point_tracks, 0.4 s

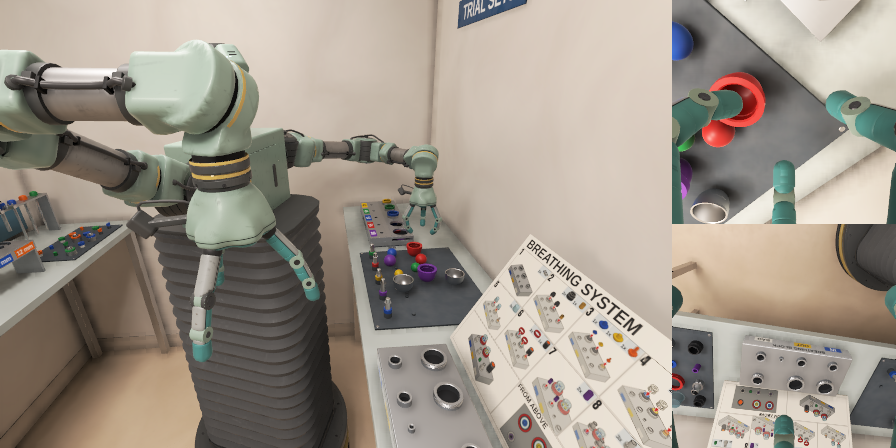R -110 95 425, 5 92 39, 31 -39 87, 142, tips 0 -82 147, 71 41 147, -71 41 147. L 296 12 1199, 5 92 39, 28 -39 88, 66, tips 0 41 146, 36 -21 146, -35 -20 146. Base. Camera 583, -5 -92 -39
0: (227.9, 208.6, 0.378)
1: (202.2, 346.3, 0.355)
2: (275.3, 267.3, 0.495)
3: (0.000, -0.082, 0.147)
4: (0.071, 0.041, 0.147)
5: (-0.071, 0.041, 0.147)
10: (422.4, 193.4, 1.152)
11: (421.7, 221.8, 1.237)
12: (420.1, 231.7, 1.161)
13: (0.000, 0.041, 0.146)
14: (0.036, -0.021, 0.146)
15: (-0.035, -0.020, 0.146)
base: (0.000, 0.000, 0.000)

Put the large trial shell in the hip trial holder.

0: (227.6, 208.6, 0.378)
1: (201.8, 346.5, 0.354)
2: (275.1, 267.4, 0.495)
10: (439.0, 203.9, 1.053)
11: (436.4, 233.9, 1.138)
12: (437.1, 245.7, 1.061)
13: (0.000, 0.042, 0.146)
14: (0.035, -0.020, 0.146)
